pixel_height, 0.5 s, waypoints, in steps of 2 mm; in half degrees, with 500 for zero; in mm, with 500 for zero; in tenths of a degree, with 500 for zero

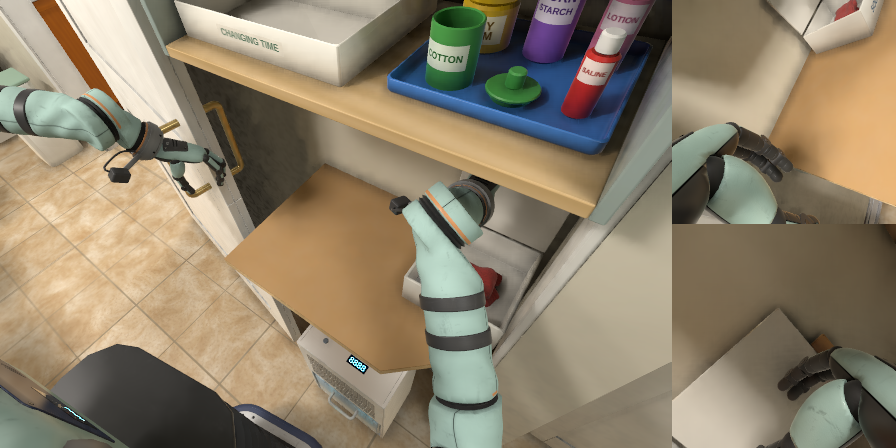R 200 439 389, 34 88 34, 58 -48 66, 57, tips 13 4 105, 18 73 105, 3 74 105. L -297 477 492, 0 100 0, -92 0 -39, 42, tips 12 -12 105, 17 -67 105, 3 -67 105. Base. Camera 1511, -7 78 62, 100 9 0

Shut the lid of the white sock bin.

R484151563528498478495t499503500i500498500m500497500 L204184517500500500501t500500499m500500500 B500500500
